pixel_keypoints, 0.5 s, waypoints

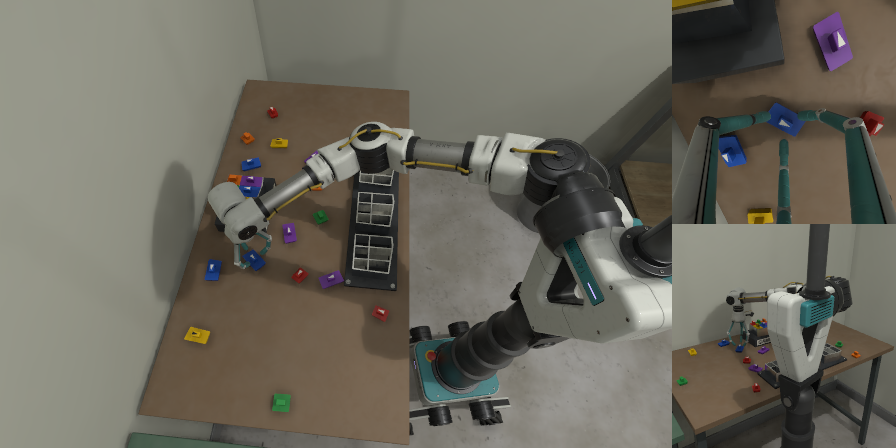R -258 92 1148, 0 50 87, 69 63 -36, 48, tips 0 -30 199, 27 15 200, -27 15 199. Base. Camera 1946, 0 -50 -86

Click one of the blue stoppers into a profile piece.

R408521516415545508419551522t500524495i472484492m527484492 B500500500
